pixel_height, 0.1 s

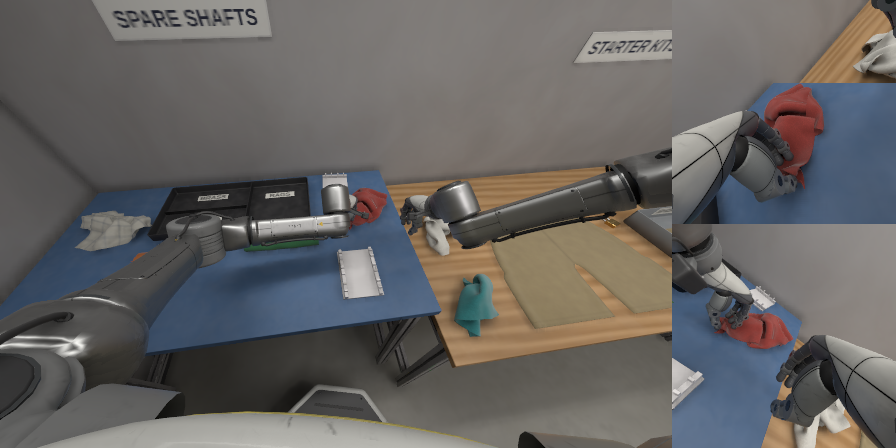R 230 536 469, 0 100 0, -12 0 99, 26, tips 15 30 134, 25 72 135, 7 72 135, -12 72 132. L 47 612 562, 1 100 4, -29 4 -96, 21, tips 15 -30 134, 25 -66 136, 6 -68 134, -11 -68 131. Base. Head 5 48. Camera 629, 0 75 67, 100 0 0

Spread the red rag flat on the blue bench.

R408225092500500500499t500500500i500500500m500500500r500500500 L348219015500500500492t501496500i500506500m500503501r500505500 B500500500
